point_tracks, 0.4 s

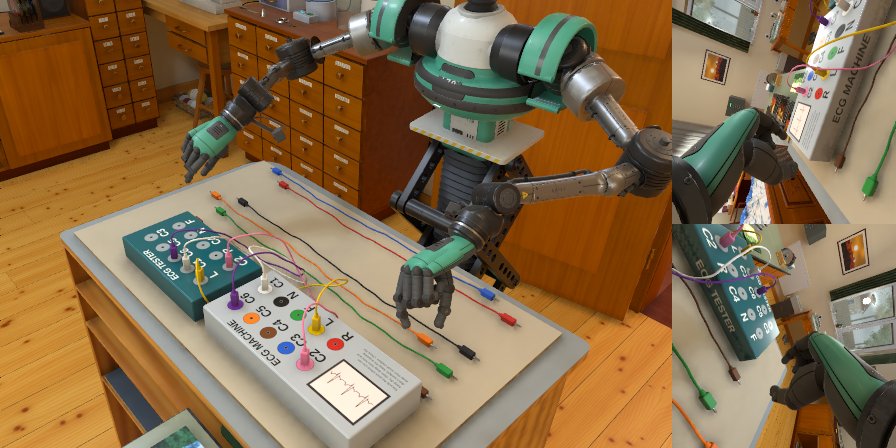R -311 -110 1352, -51 66 56, -45 35 -82, 24, tips 15 20 124, 15 74 125, 6 43 74, -10 40 66, -22 39 60. L 134 148 937, -6 100 4, 95 4 30, 24, tips 15 -19 124, 15 -74 126, 6 -43 74, -10 -40 66, -21 -39 59. Camera 1613, 2 -83 -55
0: (217.5, 134.2, 1.285)
1: (202.2, 171.1, 1.370)
2: (189.6, 176.7, 1.334)
3: (0.015, 0.020, 0.124)
4: (0.015, 0.074, 0.125)
5: (0.006, 0.043, 0.074)
6: (-0.010, 0.040, 0.066)
7: (-0.022, 0.039, 0.060)
10: (426.6, 241.6, 0.933)
11: (434.7, 318.6, 0.944)
12: (408.6, 318.8, 0.931)
13: (0.015, -0.019, 0.124)
14: (0.015, -0.074, 0.126)
15: (0.006, -0.043, 0.074)
16: (-0.010, -0.040, 0.066)
17: (-0.021, -0.039, 0.059)

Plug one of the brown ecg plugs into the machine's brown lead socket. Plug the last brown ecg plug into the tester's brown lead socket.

0: (226.9, 166.1, 1.320)
1: (201.8, 190.6, 1.404)
2: (192.7, 199.7, 1.369)
3: (0.015, 0.019, 0.124)
5: (0.006, 0.044, 0.074)
6: (-0.010, 0.041, 0.066)
7: (-0.021, 0.039, 0.060)
10: (430.2, 283.7, 0.982)
11: (445.8, 359.5, 0.962)
12: (418.0, 359.4, 0.960)
15: (0.007, -0.043, 0.073)
17: (-0.022, -0.039, 0.060)
